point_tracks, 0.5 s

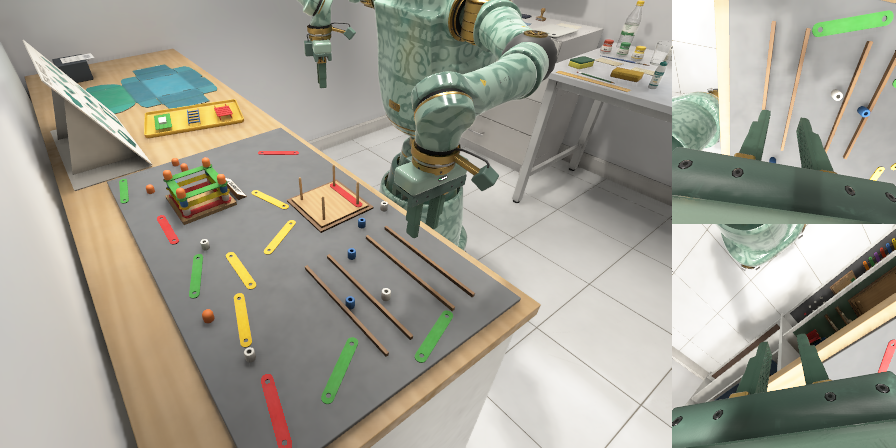R -41 -424 1195, 2 78 63, 16 62 -77, 32. L 146 2 678, 1 77 64, -85 35 -41, 33. Base. Camera 550, -2 -78 -63
0: (319.2, 37.1, 1.120)
1: (320.0, 77.3, 1.215)
2: (322.2, 83.3, 1.175)
10: (432.0, 162.3, 0.602)
11: (409.6, 229.4, 0.668)
12: (433.4, 218.5, 0.689)
base: (0.000, 0.000, 0.000)

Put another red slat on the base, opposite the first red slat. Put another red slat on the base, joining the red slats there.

0: (319.3, 42.0, 1.128)
1: (320.4, 81.6, 1.223)
2: (322.0, 87.6, 1.183)
10: (441.4, 169.7, 0.586)
11: (417.4, 238.0, 0.652)
12: (441.6, 226.7, 0.673)
